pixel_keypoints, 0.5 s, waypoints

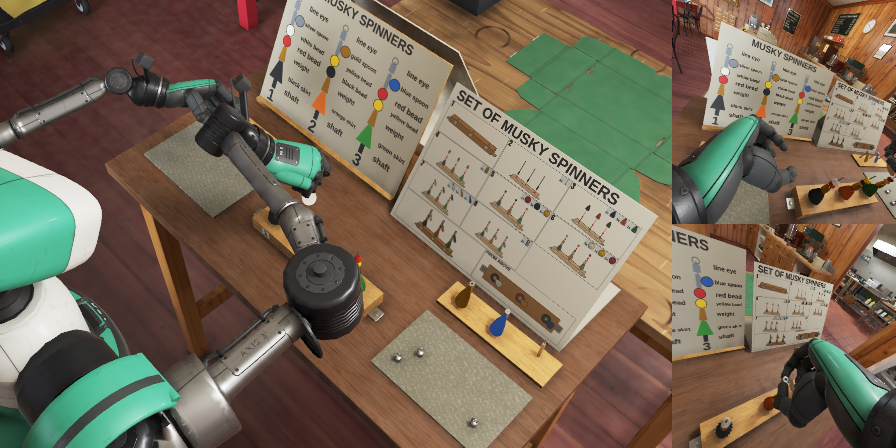R -53 -74 1274, 7 41 91, 100 0 -8, 0, tips 17 35 106, 19 53 108, 7 45 63, -10 42 56, -22 42 51. L -195 -187 1398, 67 73 8, -62 62 -47, 14, tips 15 -27 124, 15 -68 126, 6 -43 74, -10 -40 66, -21 -39 60. Base. Camera 1181, 1 -60 -80

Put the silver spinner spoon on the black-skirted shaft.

R431382547434435542445433544t501503498i501495498m500500500r500500500l500500500 L353281500392358501402345499t500500500i500501500m500500500r500500500l500500500 B500500500
